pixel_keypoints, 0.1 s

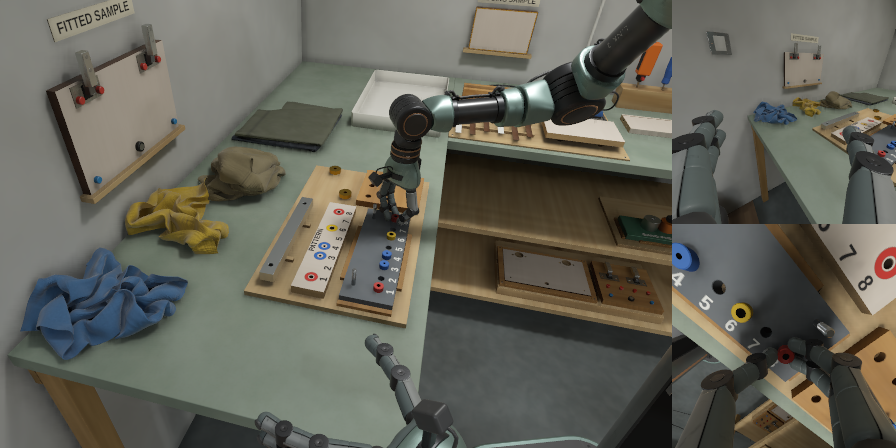R 134 -18 1012, -3 80 60, -58 -50 64, 11, tips 0 -15 145, 12 12 146, -12 13 146. L -7 163 458, -72 -38 59, 70 -37 61, 126, tips 0 75 145, 12 -74 147, -12 -74 147. Base. Camera 635, 3 -80 -60

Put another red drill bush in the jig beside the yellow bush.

R565413498564491496553478500t500497500i500504500m500504500 L591858501538682500436810500
